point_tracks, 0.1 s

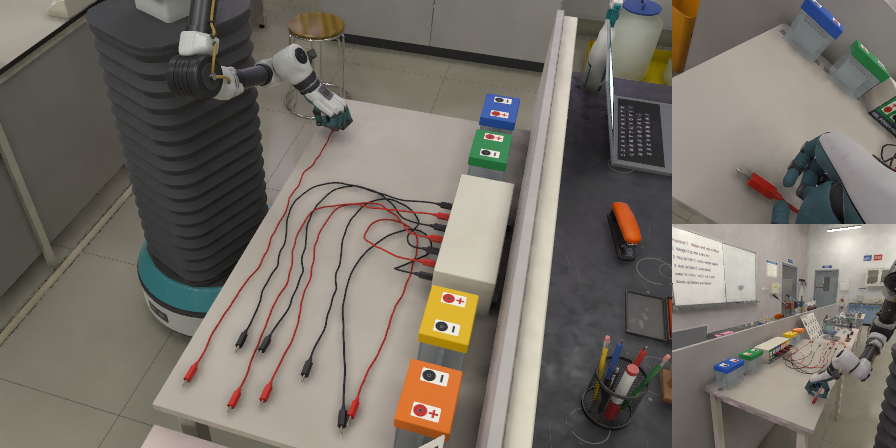R -10 -257 1778, 0 74 68, 95 21 -23, 6, tips 18 32 107, 18 62 108, 6 44 74, -10 41 66, -21 39 60. Base. Camera 1019, 0 -74 -67
0: (331.4, 90.1, 1.697)
1: (326.9, 127.8, 1.781)
2: (336.1, 129.5, 1.775)
3: (0.018, 0.032, 0.107)
4: (0.018, 0.062, 0.108)
5: (0.006, 0.044, 0.074)
6: (-0.010, 0.041, 0.066)
7: (-0.021, 0.039, 0.060)
base: (0.000, 0.000, 0.000)

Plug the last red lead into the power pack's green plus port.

0: (332.0, 93.6, 1.706)
1: (328.4, 131.1, 1.789)
2: (335.9, 132.5, 1.784)
3: (0.018, 0.034, 0.106)
4: (0.019, 0.058, 0.108)
5: (0.006, 0.044, 0.075)
